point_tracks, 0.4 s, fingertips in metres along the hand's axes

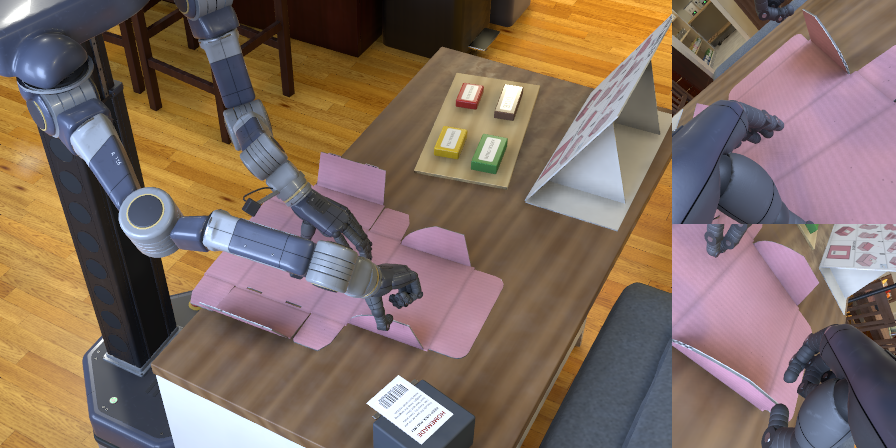R 106 157 1661, 33 79 52, 49 -62 62, 13, tips 17 26 106, 18 64 107, 6 43 74, -10 40 66, -21 39 59. L -4 67 1840, 19 79 59, -85 -17 50, 96, tips 21 12 122, 21 -105 124, 4 -106 125, -13 -107 122, -28 -103 103. Base. Camera 1320, -4 -73 -68
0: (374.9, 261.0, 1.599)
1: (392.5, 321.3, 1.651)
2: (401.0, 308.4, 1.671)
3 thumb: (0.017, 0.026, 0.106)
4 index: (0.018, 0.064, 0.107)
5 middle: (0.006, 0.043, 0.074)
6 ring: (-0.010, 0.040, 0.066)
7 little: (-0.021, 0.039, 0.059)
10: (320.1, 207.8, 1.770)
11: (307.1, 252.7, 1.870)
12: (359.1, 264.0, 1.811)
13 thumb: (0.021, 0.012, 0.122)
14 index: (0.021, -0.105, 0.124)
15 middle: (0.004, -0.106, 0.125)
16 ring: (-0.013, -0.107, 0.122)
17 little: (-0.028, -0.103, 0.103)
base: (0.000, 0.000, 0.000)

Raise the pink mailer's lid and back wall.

0: (375.1, 276.2, 1.625)
1: (393.5, 335.2, 1.676)
2: (401.4, 322.3, 1.697)
3 thumb: (0.017, 0.027, 0.107)
4 index: (0.017, 0.066, 0.108)
5 middle: (0.006, 0.043, 0.075)
10: (318.0, 207.1, 1.787)
11: (314.4, 255.0, 1.882)
12: (361.4, 260.4, 1.820)
13 thumb: (0.011, 0.006, 0.123)
14 index: (0.021, -0.106, 0.124)
15 middle: (0.004, -0.106, 0.126)
17 little: (-0.028, -0.104, 0.103)
